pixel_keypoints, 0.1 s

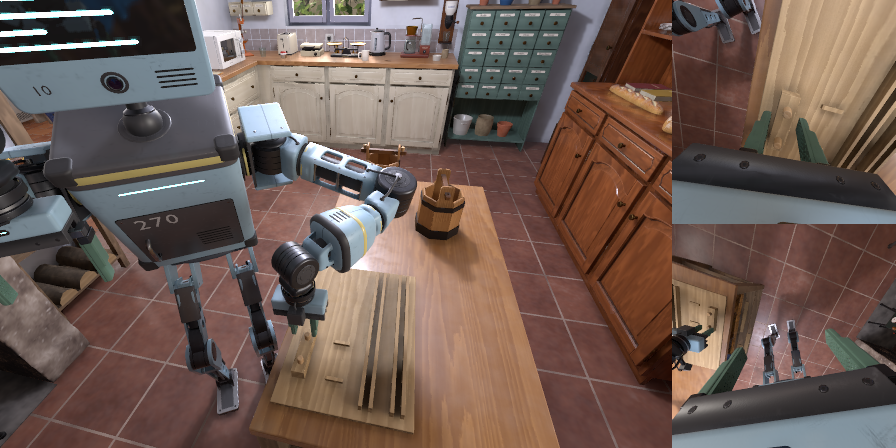R -391 82 442, 2 80 61, -94 22 -26, 110. L -73 243 727, 2 80 61, 99 8 -14, 36. Base. Camera 1510, -2 -79 -61

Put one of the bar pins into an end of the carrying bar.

R167482501 L465609505 B500500500
